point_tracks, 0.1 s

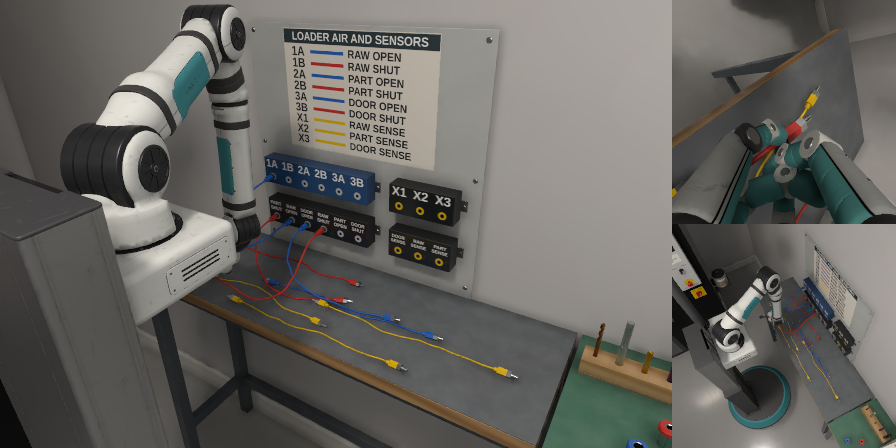R -339 116 1309, -51 44 74, 43 -62 66, 14, tips 0 -9 146, -14 4 120, 15 22 108, -6 8 147, 20 7 92. Base. Camera 1646, -4 -89 -46
0: (220.5, 249.1, 1.220)
1: (201.0, 272.0, 1.298)
2: (208.9, 263.1, 1.320)
3: (0.000, -0.009, 0.146)
4: (-0.014, 0.004, 0.120)
5: (0.015, 0.022, 0.108)
6: (-0.006, 0.008, 0.147)
7: (0.020, 0.007, 0.092)
base: (0.000, 0.000, 0.000)

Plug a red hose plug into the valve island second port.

0: (222.4, 239.7, 1.192)
1: (207.8, 261.9, 1.279)
2: (213.2, 256.9, 1.292)
3: (0.000, 0.003, 0.139)
4: (-0.015, 0.005, 0.118)
5: (0.016, 0.022, 0.108)
6: (0.000, -0.007, 0.138)
7: (0.020, 0.007, 0.093)
